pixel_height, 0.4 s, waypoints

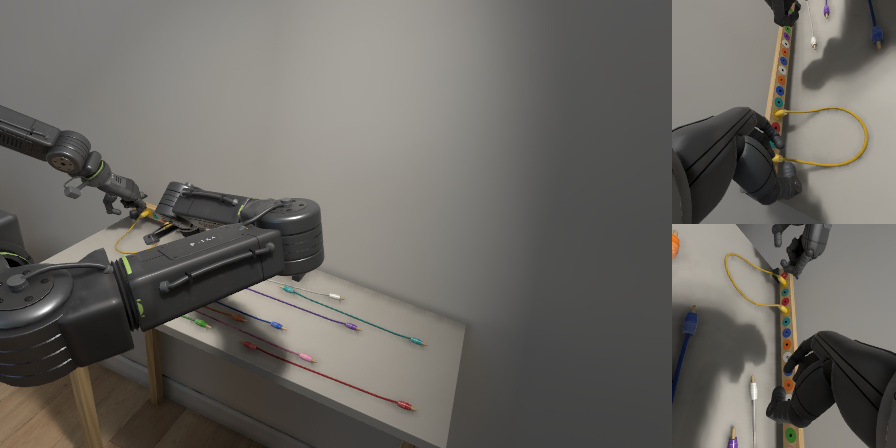R -223 571 815, 35 91 22, -49 -2 87, 10, tips 14 24 91, 14 56 91, 5 36 62, -8 34 55, -18 33 50. L -428 583 916, -10 97 24, -94 -2 -33, 10, tips 14 -24 90, 14 -56 92, 5 -36 62, -8 -34 55, -18 -33 50. Base. Camera 647, 8 50 86, 99 -16 0

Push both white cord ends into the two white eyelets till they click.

R214255073497544505501t500500500i500501500m500501500r500500499l500500499 L118216068505438501499t500500500i500499499m500500500r500500500l500500500 B500500500
